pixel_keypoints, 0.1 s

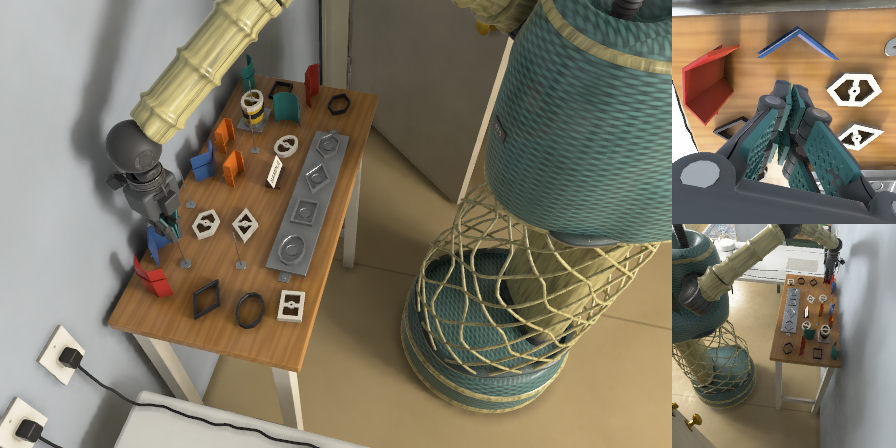R -334 11 1051, -2 60 80, 53 -67 51, 2. Base. Camera 1811, 1 -60 -80

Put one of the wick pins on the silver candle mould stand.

R321432488334497491340489488 B500500500
